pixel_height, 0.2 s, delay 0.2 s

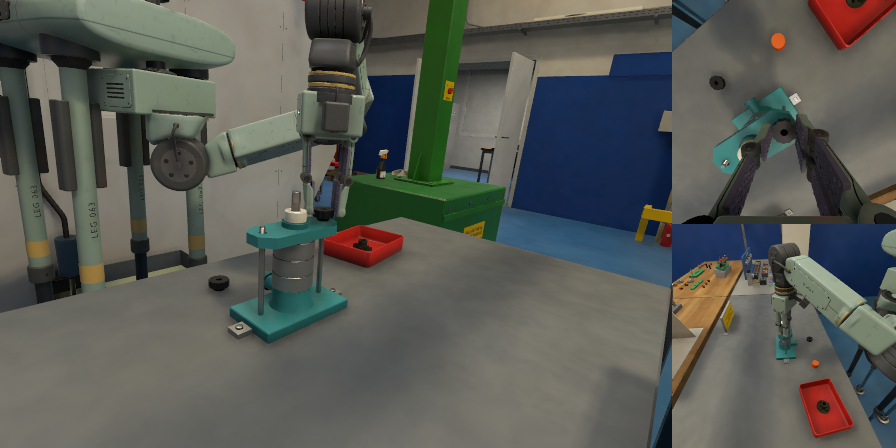R -9 113 528, 0 100 0, 97 0 22, 29. Base. Camera 273, 2 27 96, 100 -7 0

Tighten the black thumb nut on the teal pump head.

R323200160500503500510 B500500500
